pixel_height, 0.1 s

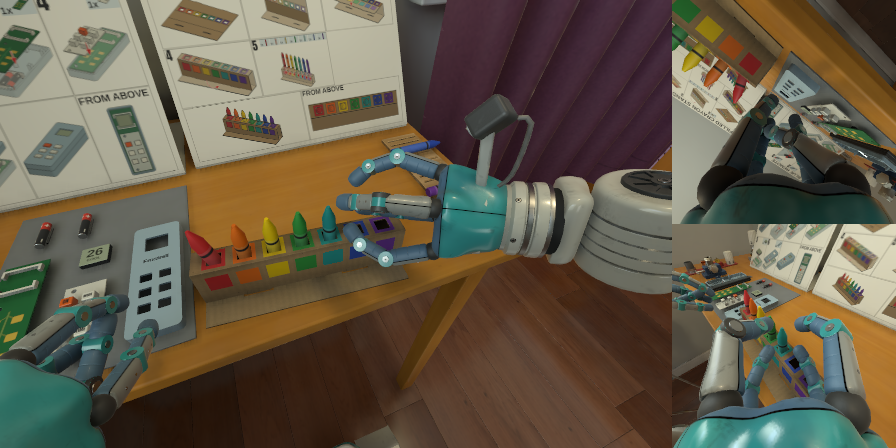R 22 203 215, -92 21 34, 38 70 60, 36, tips 0 -25 123, 25 0 123, 0 25 123, -25 0 123. L -179 241 97, -9 56 83, 6 83 -55, 0, tips 0 -22 111, 18 0 130, 0 -25 130, -17 0 131. Base. Head -20 47. Camera 315, 0 73 68, 100 0 0

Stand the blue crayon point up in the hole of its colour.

R380186126485515500501t500499500i501500500m500500500r500500500 L116338074t500498498i501500500m500503500r500500500
